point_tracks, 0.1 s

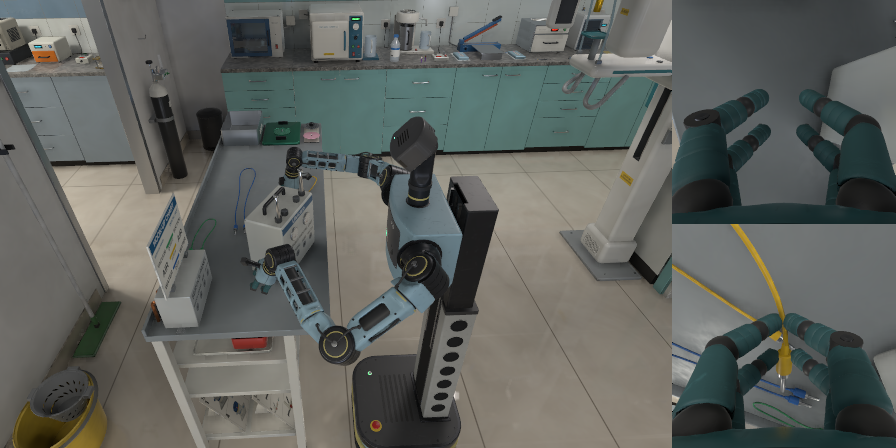R -209 -110 1815, -19 71 68, 42 69 -59, 0, tips 18 -8 132, 19 7 131, -19 13 130, -19 -12 130. L -251 184 1361, -42 41 81, 15 -85 50, 25, tips 19 21 131, 19 -21 131, -19 -21 131, -19 20 132. Base. Camera 1928, -1 -80 -60
0: (290.5, 176.3, 1.733)
1: (286.4, 196.3, 1.821)
2: (288.0, 199.3, 1.809)
3: (0.018, -0.008, 0.132)
4: (0.019, 0.007, 0.131)
5: (-0.019, 0.013, 0.130)
6: (-0.019, -0.012, 0.130)
10: (269.2, 267.5, 1.263)
11: (260.2, 272.9, 1.372)
12: (256.9, 285.5, 1.349)
13: (0.019, 0.021, 0.131)
14: (0.019, -0.021, 0.131)
15: (-0.019, -0.021, 0.131)
16: (-0.019, 0.020, 0.132)
base: (0.000, 0.000, 0.000)

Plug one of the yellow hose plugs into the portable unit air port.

0: (296.9, 177.7, 1.706)
1: (291.7, 196.5, 1.798)
2: (292.3, 199.8, 1.785)
3: (0.019, 0.024, 0.109)
4: (0.019, -0.036, 0.094)
5: (-0.019, -0.028, 0.098)
6: (-0.019, 0.028, 0.098)
10: (269.2, 267.6, 1.263)
11: (260.2, 273.0, 1.372)
12: (256.8, 285.6, 1.349)
base: (0.000, 0.000, 0.001)
